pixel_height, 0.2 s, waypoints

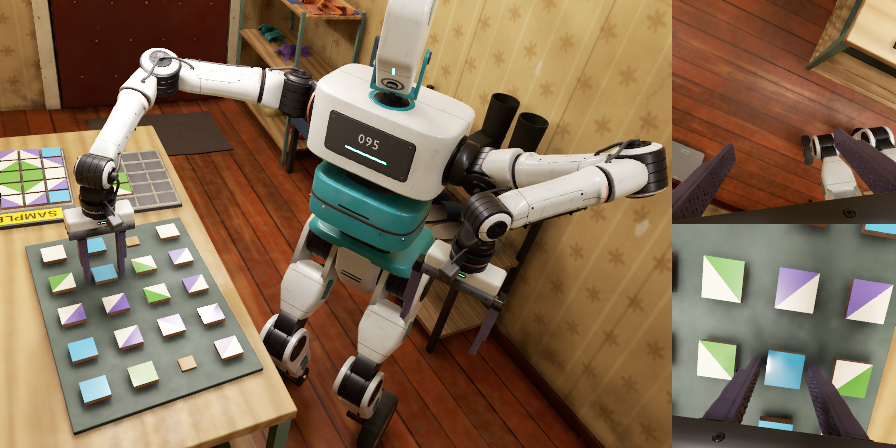R -353 937 953, 0 100 0, -86 0 -51, 60. L 325 755 728, 0 100 0, -87 0 49, 128. Base. Camera 971, 11 60 79, 98 -17 0

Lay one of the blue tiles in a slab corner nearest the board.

R103269034500500500460 B500500500
